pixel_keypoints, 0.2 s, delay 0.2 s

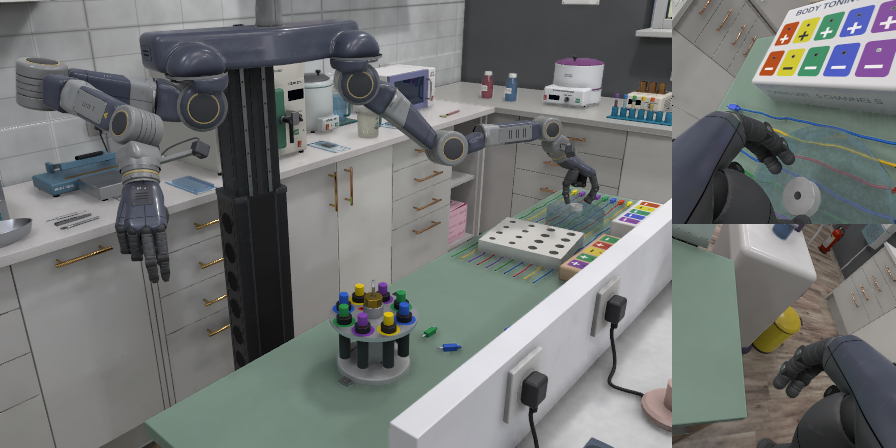R -290 69 994, 2 93 38, 23 36 -90, 45, tips 15 17 124, 24 77 125, 7 77 126, -10 40 66, -21 39 60. L 696 -72 1733, 2 93 38, -99 6 -9, 45, tips 15 -17 124, 24 -77 125, 7 -77 126, -10 -40 66, -21 -39 60. Base. Camera 677, -2 -93 -38

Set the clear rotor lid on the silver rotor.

R314459500325548502324575498t500500500m500500500r500500500l500500500 L743410504730470504746469503t500492500i500509500m500511500r500500500l501500500 B500500500
